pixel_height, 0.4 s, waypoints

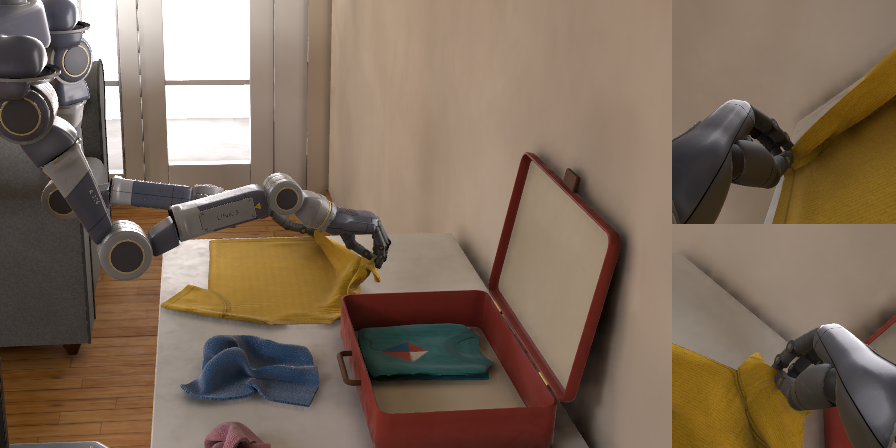R 85 780 1893, 35 93 10, 90 -36 25, 0, tips 17 50 120, 26 57 125, 4 54 124, -12 51 122, -27 53 109. L -36 827 2167, 70 71 9, -71 70 -9, 0, tips 15 -47 121, 21 -59 126, 4 -55 124, -13 -50 121, -27 -52 109. Base. Camera 858, 1 35 94, 100 -2 0

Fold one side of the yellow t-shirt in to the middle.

R375258077499497503500t502522487i494481491m501492496r500500500l500500500 L311229031t504474485i499523490m501508496r500500500l500500500 B500500500
